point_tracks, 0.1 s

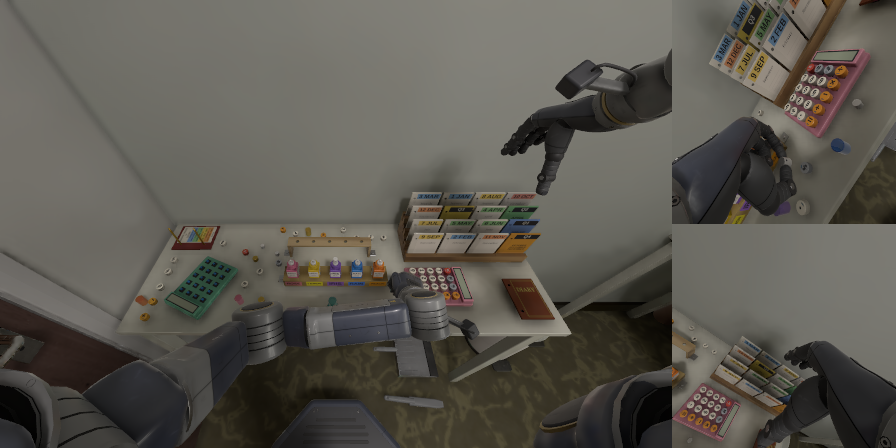R 341 -103 441, 0 67 74, 0 -74 67, 96, tips 15 -12 123, 21 106 124, 4 106 125, -13 107 122, -28 104 102. L 168 205 647, -19 60 78, -35 70 -63, 2, tips 18 -33 106, 19 -57 108, 6 -44 66, -10 -41 59, -22 -41 53. Base. Head 0 48. Camera 694, 0 -67 -74
0: (571.6, 95.8, 0.352)
1: (541.8, 186.6, 0.402)
2: (508.4, 148.7, 0.480)
3: (0.015, -0.012, 0.123)
4: (0.021, 0.106, 0.124)
5: (0.004, 0.106, 0.125)
6: (-0.013, 0.107, 0.122)
7: (-0.028, 0.104, 0.102)
10: (419.4, 281.6, 0.553)
11: (397.8, 304.1, 0.640)
12: (399.3, 296.7, 0.653)
13: (0.018, -0.033, 0.106)
14: (0.019, -0.057, 0.108)
15: (0.006, -0.044, 0.066)
16: (-0.010, -0.041, 0.059)
17: (-0.022, -0.041, 0.053)
base: (0.000, 0.000, 0.000)
head: (0.001, 0.837)

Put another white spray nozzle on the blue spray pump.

0: (571.5, 95.7, 0.352)
1: (541.8, 186.5, 0.402)
2: (508.3, 148.7, 0.480)
10: (413.5, 273.5, 0.549)
11: (392.3, 295.4, 0.638)
12: (395.0, 289.3, 0.650)
13: (0.018, -0.036, 0.105)
14: (0.020, -0.053, 0.106)
15: (0.006, -0.044, 0.065)
17: (-0.021, -0.041, 0.052)
head: (-0.001, 0.837)
